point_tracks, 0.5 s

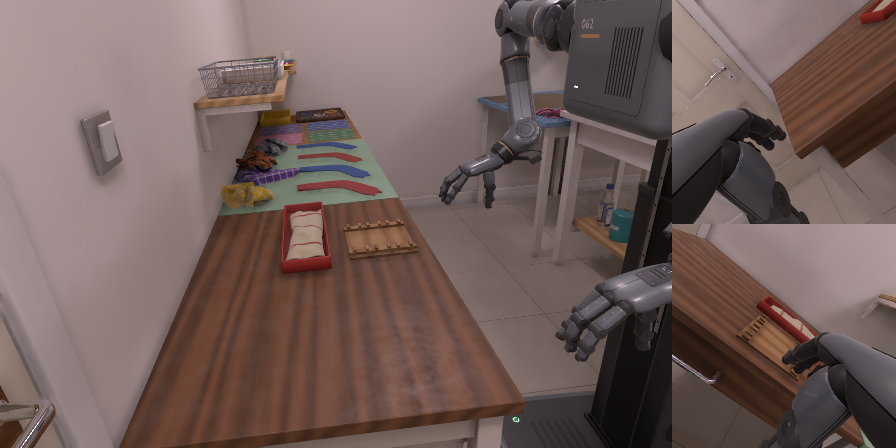R 349 -61 1158, -18 91 38, -98 -13 -15, 96, tips 17 -13 121, 29 106 123, 6 107 125, -18 107 121. L 390 167 630, -13 91 39, 99 9 13, 96, tips 17 13 122, 29 -106 123, 6 -107 125, -18 -107 121. Base. Camera 1325, -8 -91 -41
0: (480.2, 156.2, 1.113)
1: (486.9, 203.0, 1.167)
2: (446.0, 197.0, 1.150)
3: (0.017, -0.013, 0.121)
4: (0.029, 0.106, 0.123)
5: (0.006, 0.107, 0.125)
6: (-0.018, 0.107, 0.121)
10: (639.1, 266.2, 0.584)
11: (641.5, 341.1, 0.638)
12: (568.5, 336.6, 0.623)
13: (0.017, 0.013, 0.122)
14: (0.029, -0.106, 0.123)
15: (0.006, -0.107, 0.125)
16: (-0.018, -0.107, 0.121)
base: (0.000, 0.000, 0.000)

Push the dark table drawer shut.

done
